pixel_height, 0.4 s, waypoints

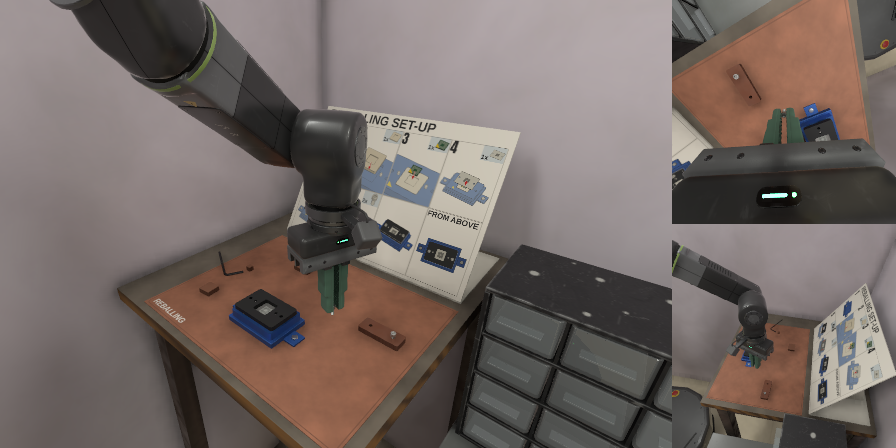R -3 334 442, 0 100 -1, -86 -1 -51, 7. Base. Camera 402, 0 44 90, 100 0 0

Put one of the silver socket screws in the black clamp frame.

R316298068501405501493 B500500500
